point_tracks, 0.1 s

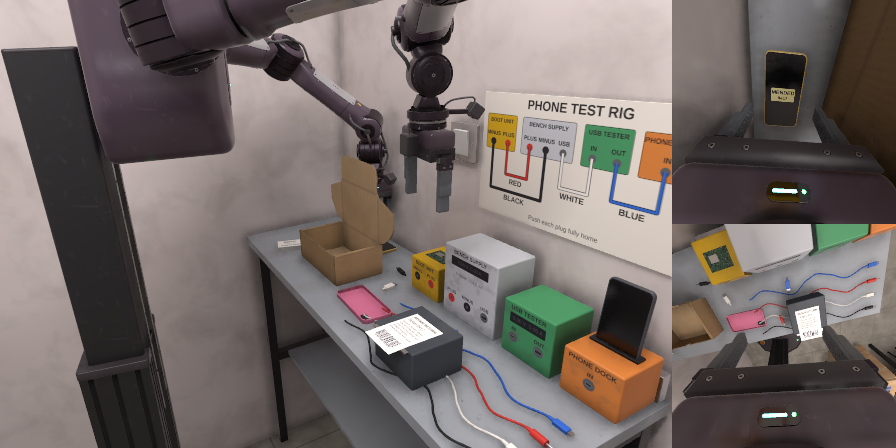R 161 -51 830, 5 94 35, 29 32 -90, 110. L 107 -9 1355, 5 94 35, -89 20 -41, 86. Base. Camera 546, -5 -94 -35
0: (426.1, 127.1, 0.788)
1: (408.8, 185.4, 0.888)
2: (442.7, 204.7, 0.771)
10: (370.6, 180.2, 1.313)
11: (355.9, 223.5, 1.333)
12: (386.8, 216.3, 1.377)
base: (0.000, 0.000, 0.000)

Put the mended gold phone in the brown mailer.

0: (426.3, 127.2, 0.788)
1: (409.0, 185.4, 0.888)
2: (442.9, 204.8, 0.771)
10: (370.8, 183.4, 1.316)
11: (356.0, 226.5, 1.336)
12: (386.8, 219.4, 1.379)
